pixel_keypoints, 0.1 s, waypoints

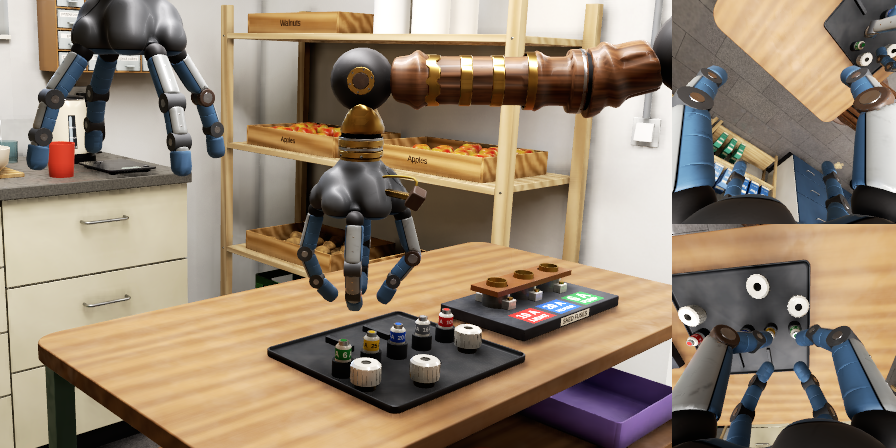R 29 90 1090, -2 98 21, -99 -4 12, 52, tips 0 -36 179, 36 0 179, 0 36 179, -36 0 179. L -234 -86 921, -3 98 21, 76 -11 64, 195, tips 0 110 179, 110 0 179, 0 -110 179, -110 0 179. Base. Camera 1283, 3 -98 -21

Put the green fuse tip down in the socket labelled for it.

R513486490535617490486613490t500500500i500500500m500500500r500500500 L296229500378381500205395500 B500500500
